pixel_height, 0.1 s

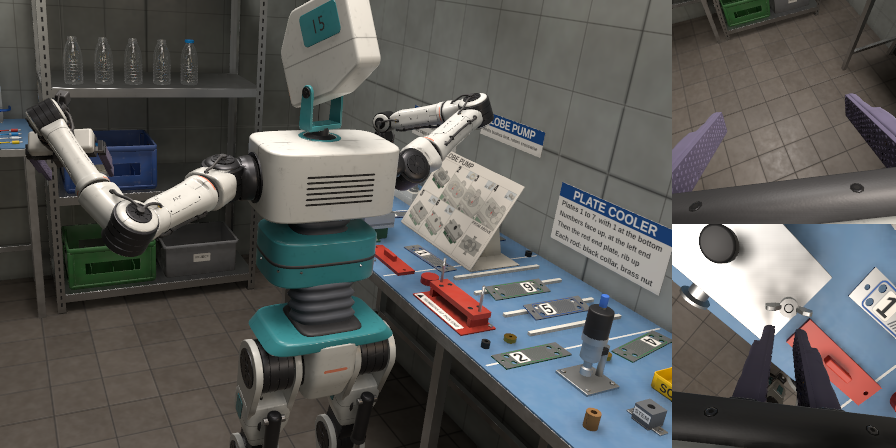R 186 690 2014, -1 100 0, 87 0 -49, 21. L -556 499 1498, -5 66 75, 98 -10 16, 128. Base. Camera 833, 3 36 93, 100 -9 0

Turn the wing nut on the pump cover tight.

R375201143501500500481 L079171334 B500500500
